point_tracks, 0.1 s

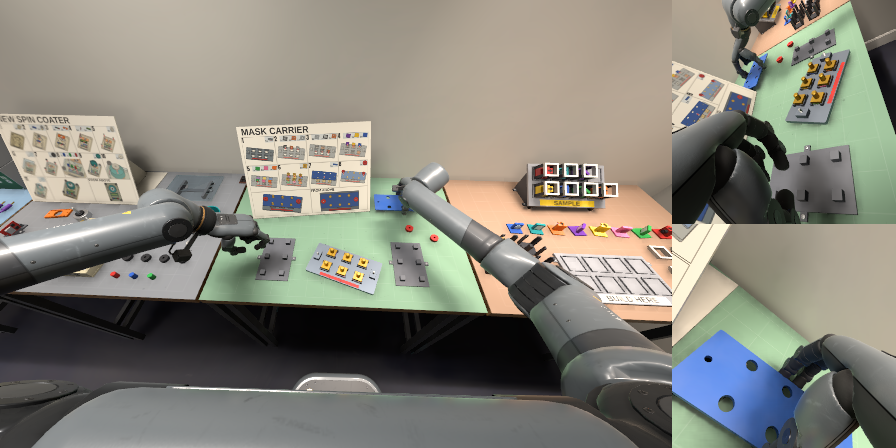R 245 -83 825, 0 63 78, 4 -78 62, 74, tips 17 0 124, 28 91 125, 6 91 125, -13 41 66. L -228 67 601, 0 62 79, -89 36 -28, 9, tips 17 -28 108, 26 -64 109, 6 -43 75, -13 -40 66. Base. Camera 618, 0 -62 -78
0: (410.3, 174.7, 0.731)
1: (403.5, 210.1, 0.795)
2: (399.9, 191.7, 0.854)
3: (0.017, 0.000, 0.124)
4: (0.028, 0.091, 0.125)
5: (0.006, 0.091, 0.125)
6: (-0.013, 0.041, 0.066)
10: (234.0, 219.7, 0.507)
11: (244.6, 250.1, 0.597)
12: (255.3, 245.8, 0.605)
13: (0.017, -0.028, 0.108)
14: (0.026, -0.064, 0.109)
15: (0.006, -0.043, 0.075)
16: (-0.013, -0.040, 0.066)
base: (0.000, 0.000, 0.000)

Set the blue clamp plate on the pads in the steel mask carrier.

0: (410.3, 174.6, 0.731)
1: (403.2, 208.3, 0.800)
2: (400.2, 193.1, 0.849)
3: (0.018, 0.020, 0.124)
4: (0.027, 0.082, 0.125)
5: (0.006, 0.083, 0.124)
6: (-0.013, 0.041, 0.062)
13: (0.017, -0.029, 0.107)
14: (0.025, -0.064, 0.109)
15: (0.006, -0.043, 0.074)
